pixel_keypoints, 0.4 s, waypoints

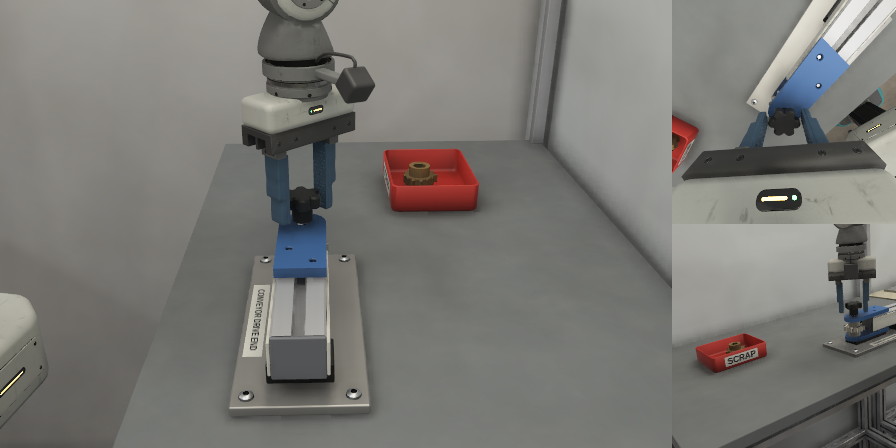R -35 -22 724, 0 90 44, -73 30 -62, 48. Camera 397, -1 -90 -43

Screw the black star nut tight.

R461301500471460488459476512
